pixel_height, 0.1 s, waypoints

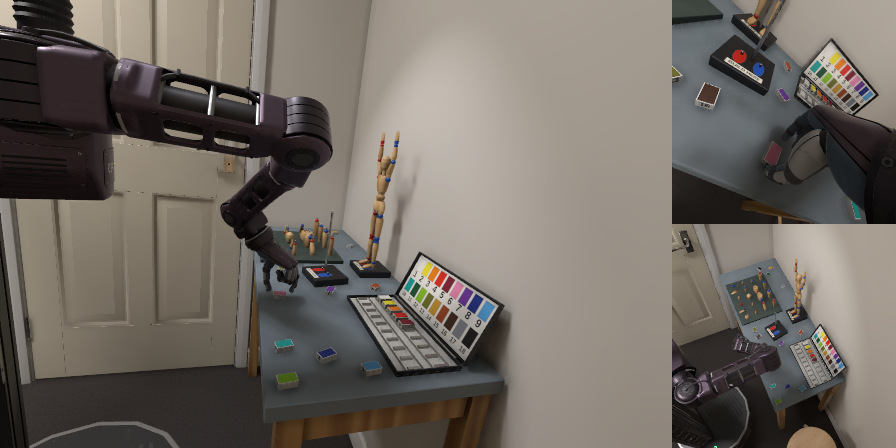R -91 319 669, 0 100 0, 99 0 13, 25, tips 12 13 104, 12 65 105, 6 37 62, -8 34 55, -18 32 50. Base. Camera 345, 3 22 97, 99 -12 0

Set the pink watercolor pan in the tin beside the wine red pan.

R279288021500500500496t500505500i500495500m500500500l500500499 B500499500
